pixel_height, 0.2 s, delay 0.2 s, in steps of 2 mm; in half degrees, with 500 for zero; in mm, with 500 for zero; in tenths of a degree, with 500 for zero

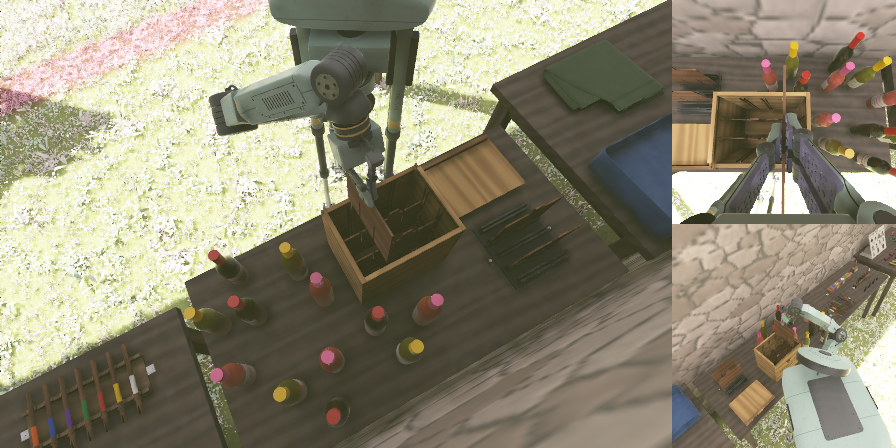R 25 657 342, 19 91 -36, -89 0 -46, 3. Base. Camera 1860, -6 92 39, 100 6 0

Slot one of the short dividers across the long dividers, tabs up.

R368196595500499500497 B500500500
